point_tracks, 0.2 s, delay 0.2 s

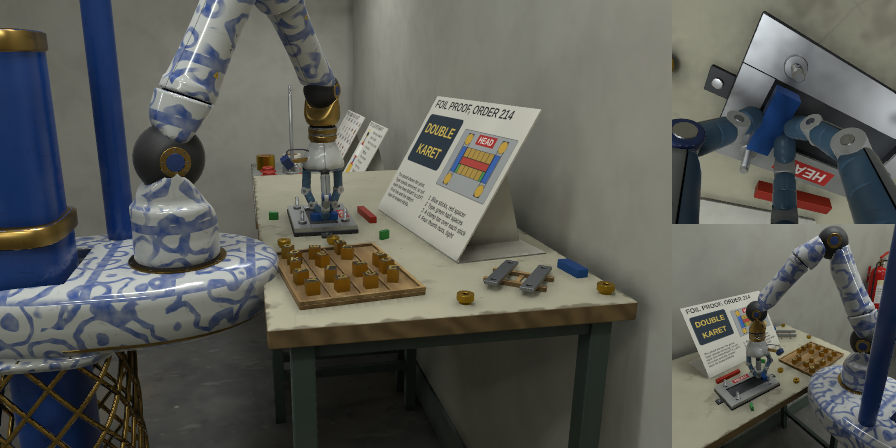R -26 -31 1314, 1 96 29, -12 -29 95, 13, tips 0 -27 146, 8 4 147, -6 4 147. Base. Camera 359, -2 -96 -26
0: (321.9, 153.3, 1.279)
1: (323.5, 210.7, 1.298)
2: (322.0, 206.6, 1.330)
3: (0.000, -0.027, 0.146)
4: (0.008, 0.004, 0.147)
5: (-0.006, 0.004, 0.147)
base: (0.000, 0.000, 0.000)

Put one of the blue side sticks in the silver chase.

0: (322.0, 156.6, 1.281)
1: (323.3, 213.0, 1.307)
2: (322.4, 210.5, 1.326)
3: (0.000, -0.018, 0.143)
4: (0.005, -0.002, 0.144)
5: (-0.003, -0.002, 0.143)
